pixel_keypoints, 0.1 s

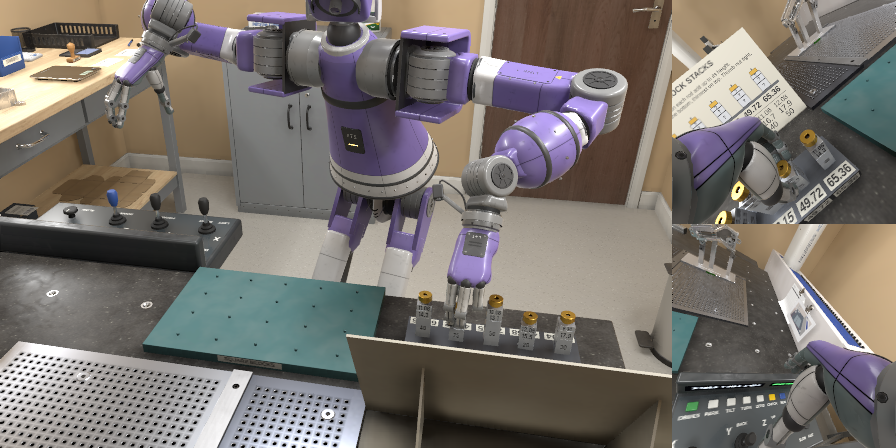R -403 -228 1294, 1 88 48, -73 34 -59, 96, tips 15 -12 123, 21 106 124, 4 106 125, -13 107 122. L 202 142 1009, 2 88 48, 33 -46 82, 34, tips 15 -22 125, 24 -71 126, 6 -71 126, -10 -40 66. Camera 695, -1 -87 -48

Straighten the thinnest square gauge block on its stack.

L628535500624617495619640505t500494500i500507500m500506500r500500499
